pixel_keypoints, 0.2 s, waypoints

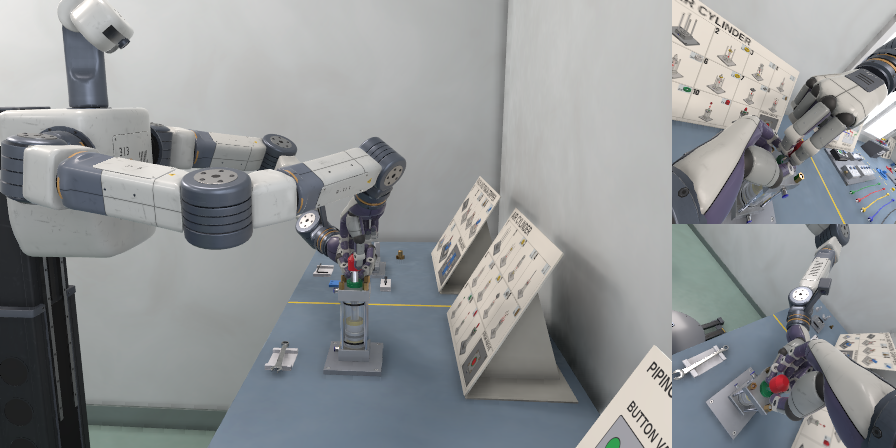R 35 68 1183, 1 98 20, -25 -19 95, 34, tips 15 22 124, 23 71 126, 6 72 125, -10 40 66, -21 39 60. L 37 97 1199, -10 49 -87, -99 -2 10, 2, tips 17 -35 124, 17 -59 125, 7 -45 62, -10 -43 56, -22 -42 51. Base. Camera 517, -1 -98 -20

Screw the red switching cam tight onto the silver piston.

R516460501521557498512545502t500500500i500500500m500501500r500500500l500500500 L521524500513572500521572500t504473489i505527487m500500500r500500500l501501501 B500500500
